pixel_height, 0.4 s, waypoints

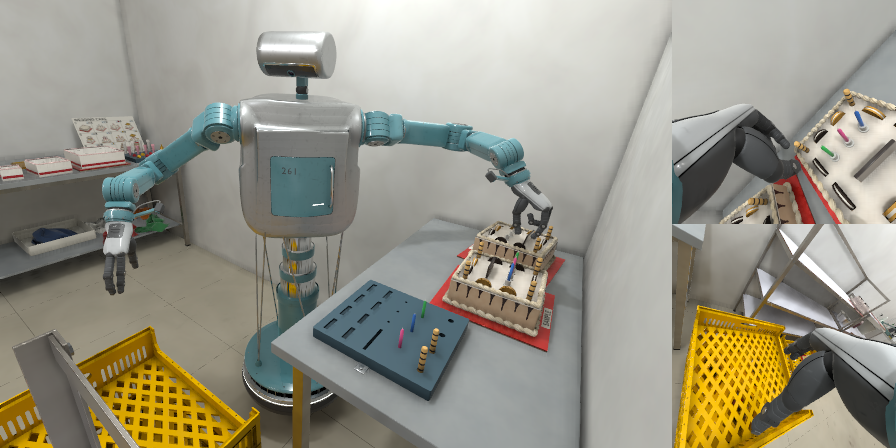R -508 471 726, 0 100 0, 19 0 -98, 96, tips 15 -12 123, 21 106 124, 4 106 125. L 541 337 827, 0 100 0, -75 0 67, 12, tips 15 -28 124, 16 -66 125, 7 -44 74. Base. Camera 506, 2 38 92, 100 -5 0

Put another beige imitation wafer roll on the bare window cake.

L503247164500495500499t500500500i500500500m500500500 B500500500
